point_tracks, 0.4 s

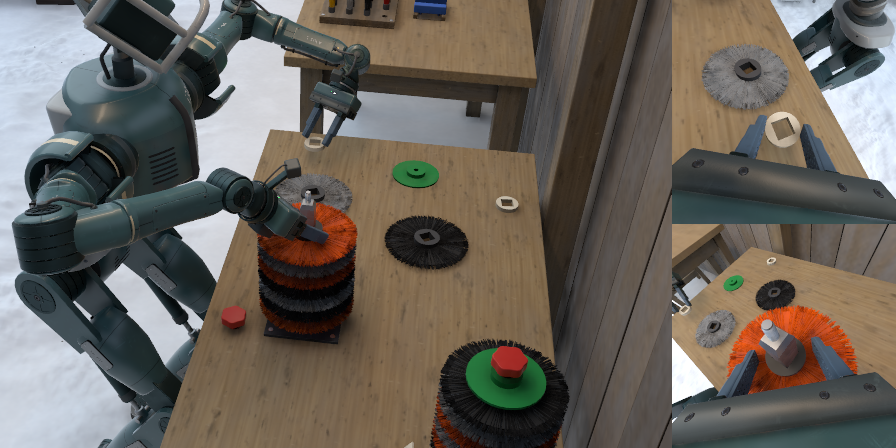R -52 1 1557, 56 26 79, 62 50 -61, 74. L -45 -206 2078, -46 89 -7, -81 -39 45, 48. Base. Camera 1932, 3 -79 -62
0: (262.8, 204.9, 1.462)
1: (289.7, 210.4, 1.585)
2: (321.5, 237.3, 1.528)
10: (339.3, 91.1, 2.086)
11: (304.5, 130.8, 2.093)
12: (327.5, 140.6, 2.063)
base: (0.000, 0.000, 0.000)

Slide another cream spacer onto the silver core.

0: (238.3, 209.2, 1.423)
1: (266.6, 214.1, 1.546)
2: (299.4, 241.4, 1.491)
10: (348.3, 84.6, 1.980)
11: (312.7, 126.6, 1.986)
12: (333.2, 135.7, 1.960)
